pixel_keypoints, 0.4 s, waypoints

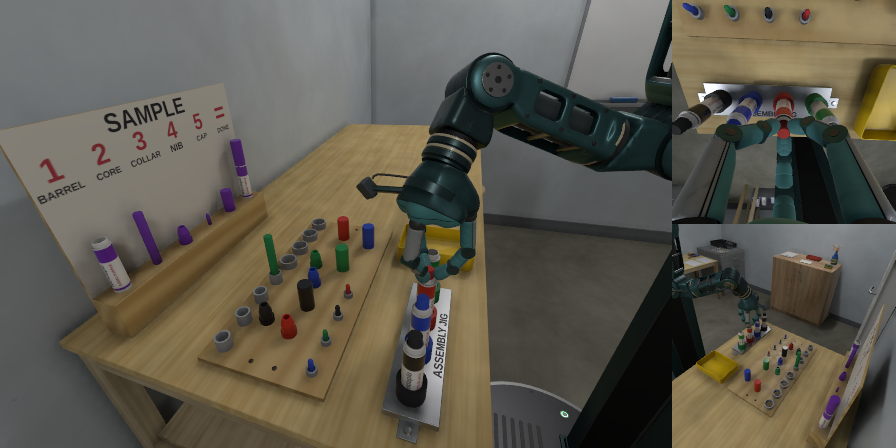R 135 65 460, 6 87 50, 75 -37 55, 10, tips 0 -14 151, 12 7 152, -11 6 152. Base. Camera 406, -6 -86 -50

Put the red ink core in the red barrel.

R600452500584575496599557504t500496501i503502501m497502501 B500500500
